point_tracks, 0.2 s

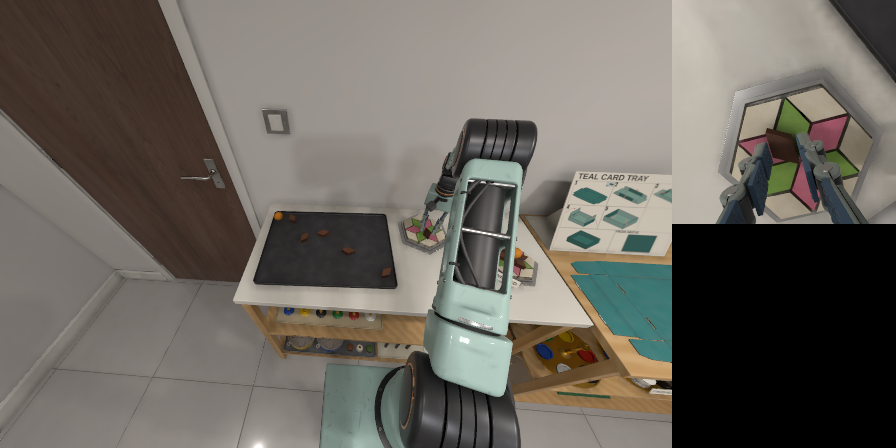R 362 15 874, 1 68 73, -86 -36 35, 30. Base. Camera 714, 0 -68 -73
0: (438.0, 203.9, 0.786)
1: (434.4, 229.2, 0.865)
2: (421.5, 224.5, 0.882)
base: (0.000, 0.000, 0.000)

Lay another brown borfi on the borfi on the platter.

0: (431.9, 199.9, 0.775)
1: (429.9, 226.4, 0.852)
2: (414.9, 220.7, 0.873)
